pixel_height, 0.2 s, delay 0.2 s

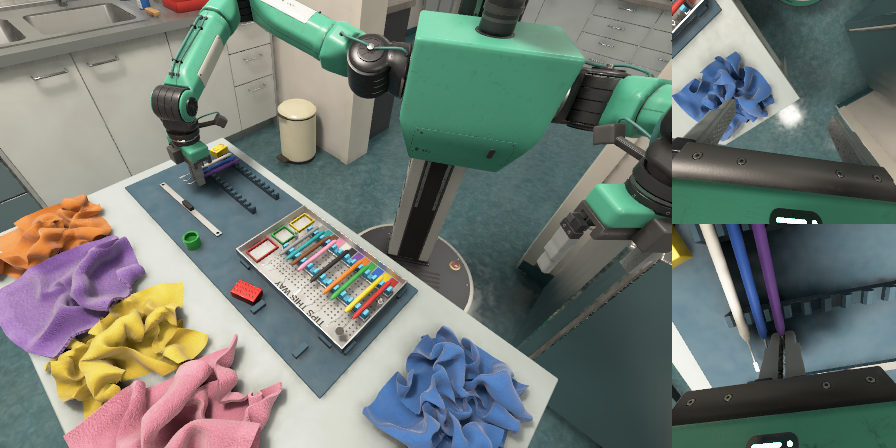R -330 574 678, 0 100 0, 73 0 -69, 4. L 362 347 269, 1 100 0, 100 -1 3, 110. Base. Camera 598, 4 73 68, 100 -5 0

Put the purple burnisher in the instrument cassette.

R197177030500500500501 L589261251 B500500500
